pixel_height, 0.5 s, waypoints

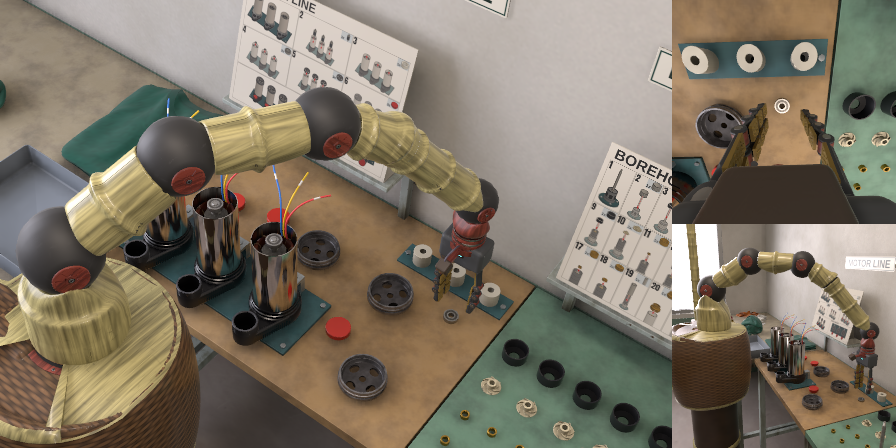R 298 1517 1212, 0 100 0, 80 0 -59, 54. Base. Camera 1594, 3 73 68, 100 -4 0

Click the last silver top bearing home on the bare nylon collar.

R450310024
